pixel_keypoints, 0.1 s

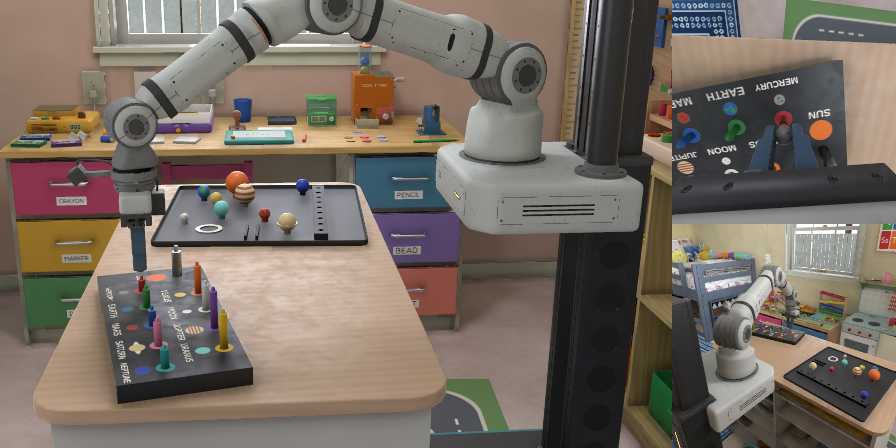R -316 58 1397, 0 95 30, -21 -29 93, 19. Base. Camera 553, 1 -95 -30

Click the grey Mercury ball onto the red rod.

R300449501304559507304552495 B500500500
